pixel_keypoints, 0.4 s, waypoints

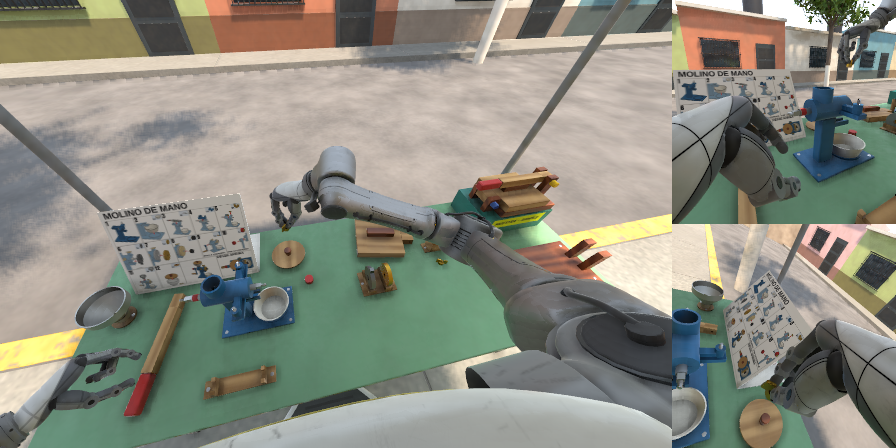R -138 -5 614, -18 70 69, -89 -42 19, 0, tips 17 41 134, 25 56 135, 7 59 135, -11 46 62. L -464 328 505, 63 25 74, 5 93 -36, 20, tips 14 -25 134, 17 -76 135, 7 -47 80, -10 -43 71. Base. Head -12 49. Camera 758, 0 -66 -75

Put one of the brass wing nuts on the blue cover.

R394481462411529479404528474t498507498i499497499m500496498r500500500 L211738500291734498297698502t500500500i500500500m500500500r500500500 B500500500 E500500
